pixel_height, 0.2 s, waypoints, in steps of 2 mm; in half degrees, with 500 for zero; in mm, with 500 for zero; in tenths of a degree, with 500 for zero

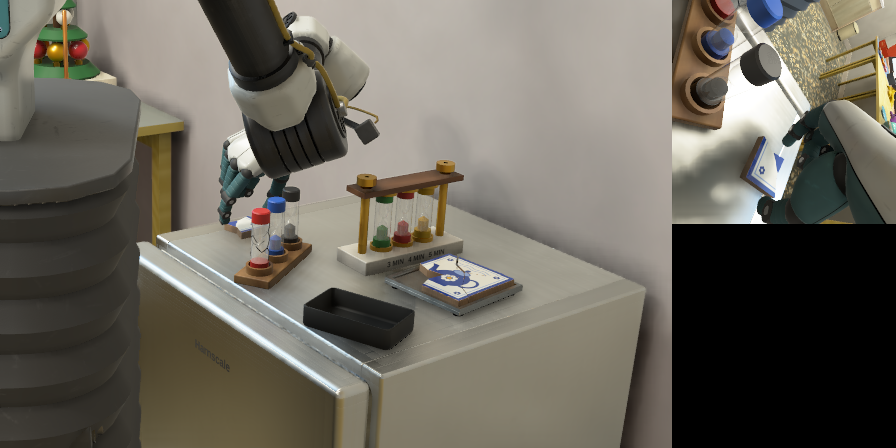R -94 492 1379, -22 94 25, -74 1 -67, 38, tips 15 11 124, 15 84 125, 6 44 74, -10 40 66, -22 39 59. Base. Camera 1251, 2 34 94, 100 -5 0

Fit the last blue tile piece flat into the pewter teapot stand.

R247218374501497501494t500504500i500494500m500499500r500500499l500499499
